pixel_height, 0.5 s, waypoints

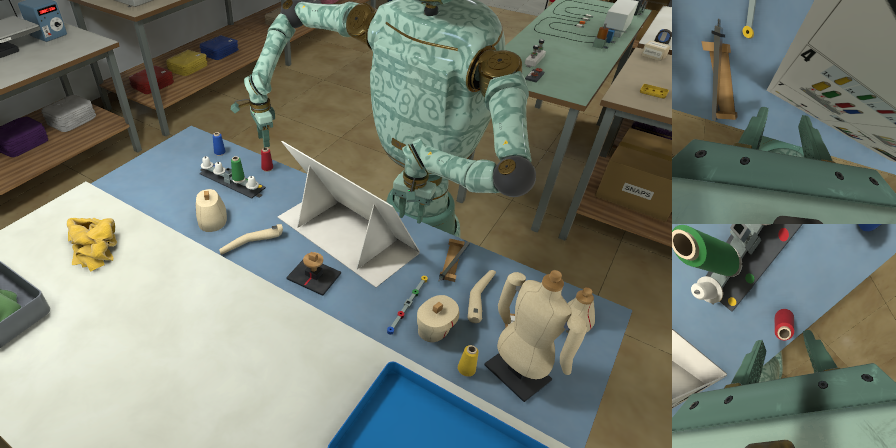R -258 1007 1604, 0 100 0, -40 0 92, 53. L 216 997 1174, 0 100 -1, -89 0 46, 44. Base. Camera 1135, 0 66 75, 100 0 0

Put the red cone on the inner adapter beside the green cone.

R265153063500500500500 L410215137 B500500500
